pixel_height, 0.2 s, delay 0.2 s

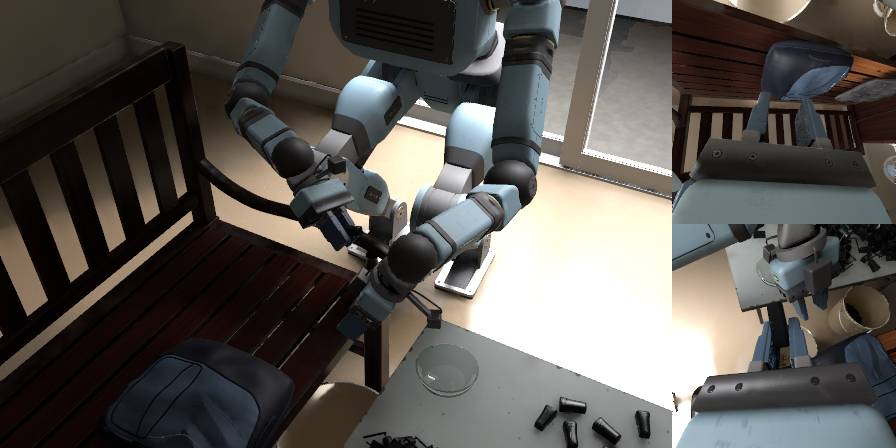R -16 788 940, 51 52 -68, -68 -25 -70, 15. L -6 878 827, -54 84 4, -33 -17 -93, 34. Camera 1131, -3 63 78, 100 4 0

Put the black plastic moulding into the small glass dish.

R344237343500500500492 L371260354496534506500
